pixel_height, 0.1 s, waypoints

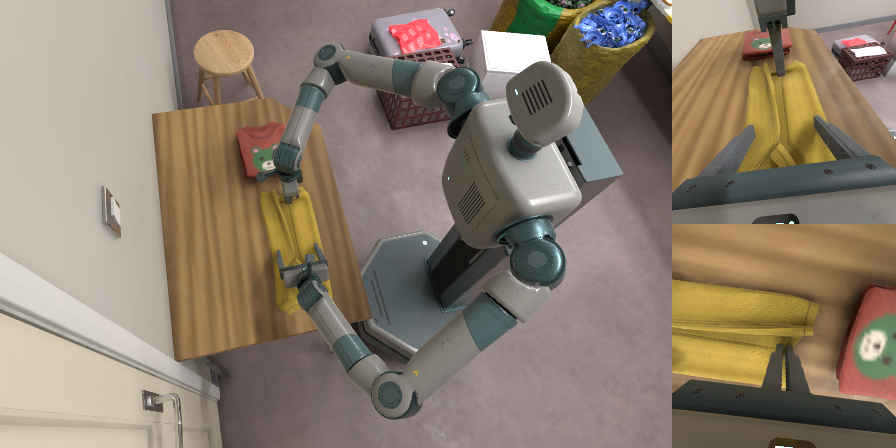R -53 1371 730, 0 100 1, -24 -1 97, 7. L -14 1358 536, -18 62 76, 97 0 23, 109. Base. Camera 1387, 7 90 42, 100 -8 0

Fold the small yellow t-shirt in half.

R287198014499501499499 L297250027500500500500 B500500500
